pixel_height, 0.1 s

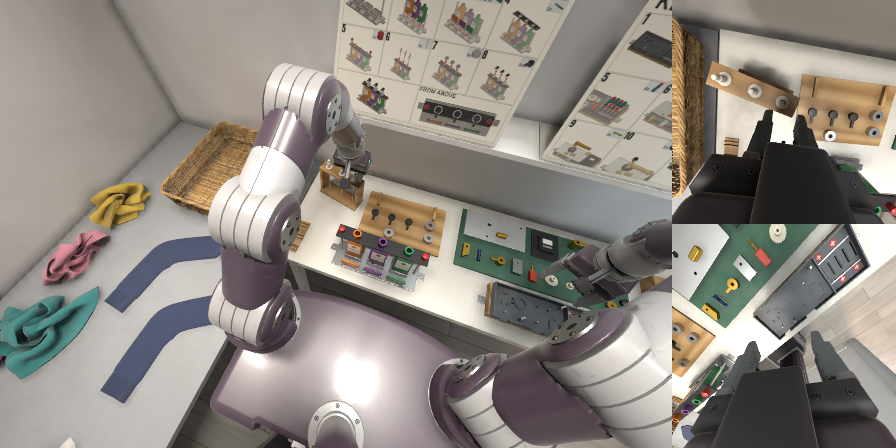R 523 612 194, 0 100 1, 59 1 -80, 74. L 56 643 559, 12 95 28, 92 0 -39, 32. Base. Camera 827, 0 86 51, 100 0 0

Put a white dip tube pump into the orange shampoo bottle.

R563286215 L354169185504499499500 B500500500
